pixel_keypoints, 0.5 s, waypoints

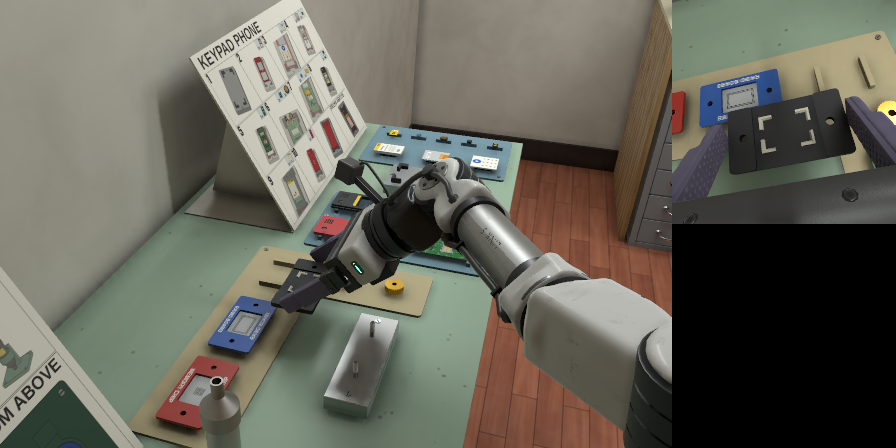R -36 66 837, -72 43 54, 31 -50 81, 97. Base. Camera 563, 1 -85 -53

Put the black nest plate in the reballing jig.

R583577406487683415514600412 B500500500
